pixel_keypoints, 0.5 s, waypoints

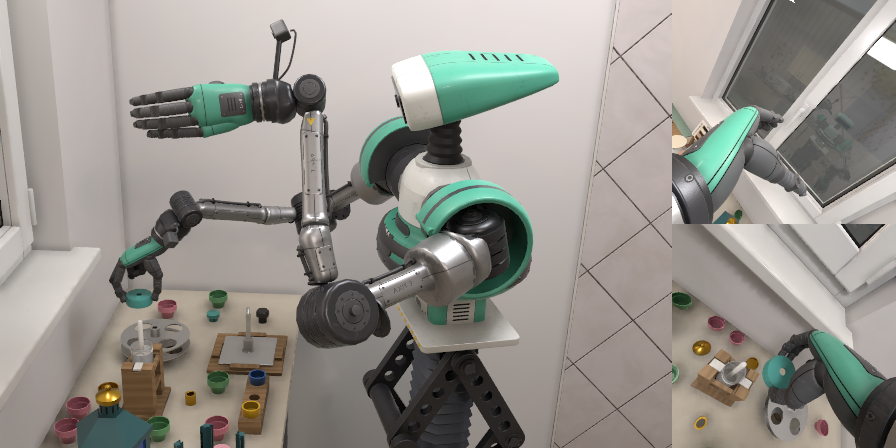R -422 152 1868, -4 92 39, -100 -2 -5, 49, tips 16 14 124, 24 78 125, 7 79 125, -10 43 56, -22 42 51. L -260 -186 1333, -83 0 55, 54 -20 82, 96, tips 15 12 123, 21 -106 124, 4 -106 125, -13 -107 122, -28 -104 102. Base. Camera 1108, 3 -92 -38

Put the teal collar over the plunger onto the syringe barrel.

R301552478317629478290629479t500514498i498493499m500492498r500500500l501500500 L390308500 B500500500
